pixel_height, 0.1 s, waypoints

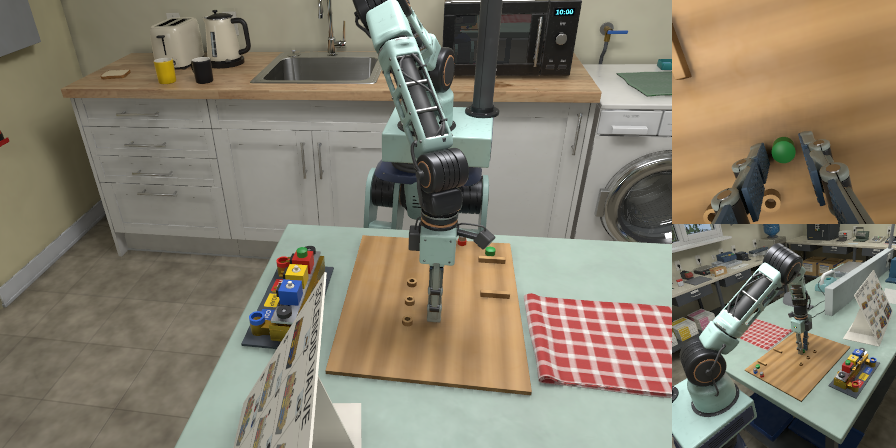R 152 677 818, 0 100 0, -19 0 -98, 34. Base. Camera 709, -3 51 86, 100 5 0

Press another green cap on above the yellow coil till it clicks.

R434302034500500500466 B500500500
